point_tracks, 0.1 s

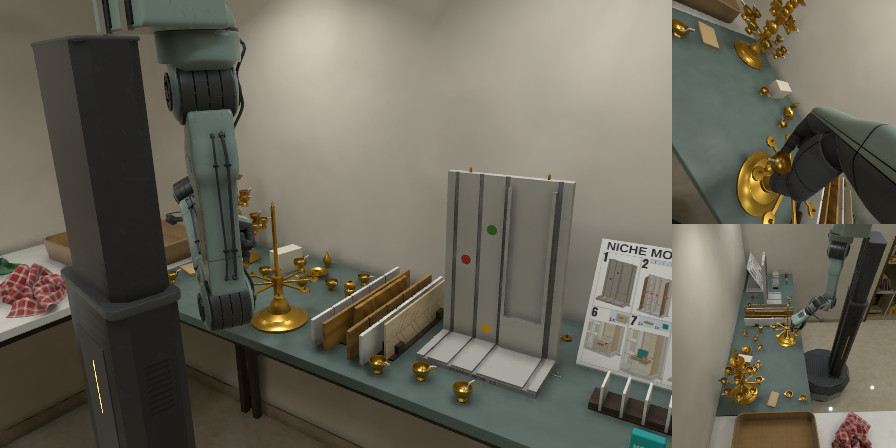R -256 105 1435, 28 94 20, 33 -29 90, 19, tips 19 30 149, 20 82 149, 8 54 76, -14 51 67. Base. Camera 1484, -3 -96 -29
0: (225.5, 220.0, 1.412)
1: (236.3, 264.4, 1.418)
2: (243.5, 259.3, 1.453)
3: (0.019, 0.030, 0.149)
4: (0.020, 0.082, 0.149)
5: (0.008, 0.054, 0.076)
6: (-0.014, 0.051, 0.067)
base: (0.000, 0.000, 0.000)

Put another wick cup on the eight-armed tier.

0: (224.6, 223.5, 1.407)
1: (236.3, 267.3, 1.419)
2: (240.8, 264.2, 1.441)
3: (0.021, 0.038, 0.146)
4: (0.021, 0.074, 0.148)
5: (0.008, 0.053, 0.077)
6: (-0.014, 0.051, 0.068)
